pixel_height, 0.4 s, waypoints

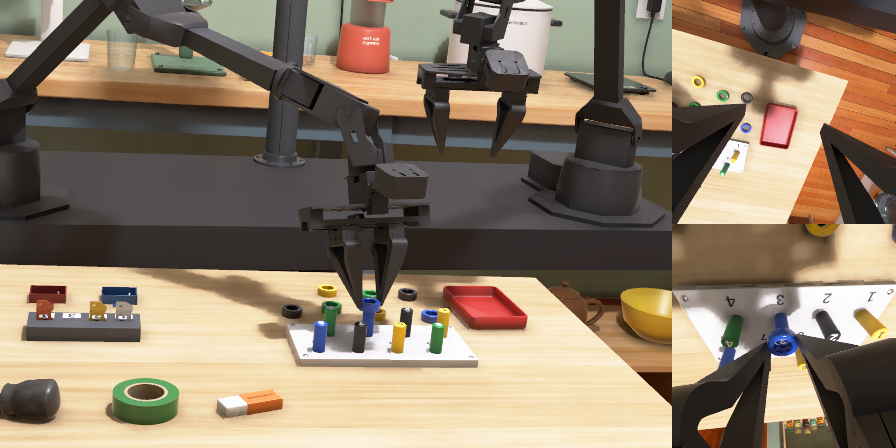R 78 424 1185, 15 93 -33, 90 0 43, 24. L 197 288 1398, 0 100 6, 98 -2 20, 66. Camera 480, 3 28 96, 100 -9 0

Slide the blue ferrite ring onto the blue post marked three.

R370298053500501500490 L468147192500500500500
